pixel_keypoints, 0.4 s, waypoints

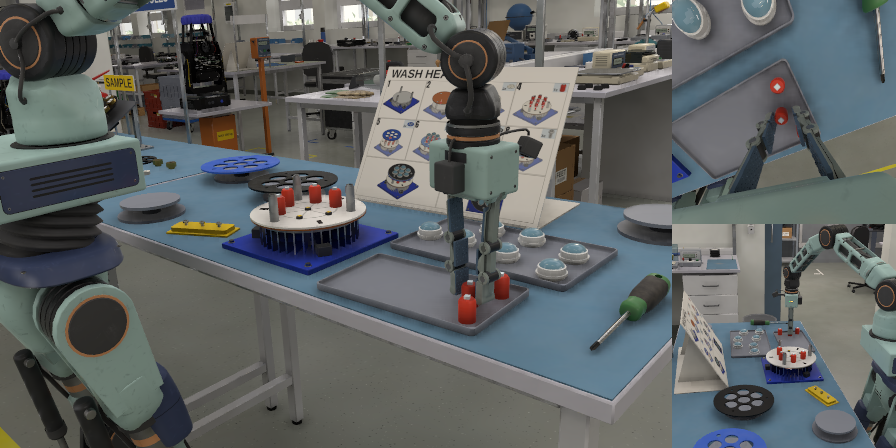R 175 74 844, 5 95 30, 59 21 -78, 31. Base. Camera 371, -6 -95 -30

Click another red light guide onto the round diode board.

R635456502620581502649598502
